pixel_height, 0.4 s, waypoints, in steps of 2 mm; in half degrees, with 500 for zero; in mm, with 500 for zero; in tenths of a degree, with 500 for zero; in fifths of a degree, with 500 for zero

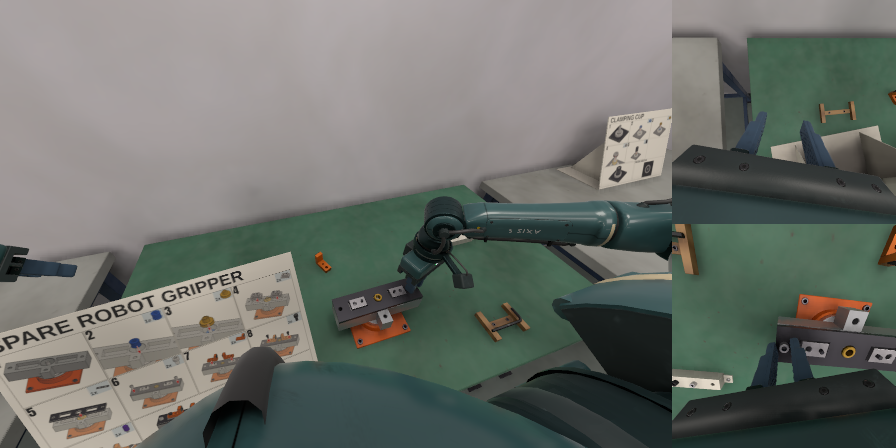R 186 468 292, -1 100 0, -81 -1 -59, 19. L -488 317 225, 1 87 49, 100 -1 0, 48. Base. Head -17 43. Camera 1421, 0 68 73, 100 0 0

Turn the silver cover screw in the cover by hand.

R413283477500513500481 L048270552
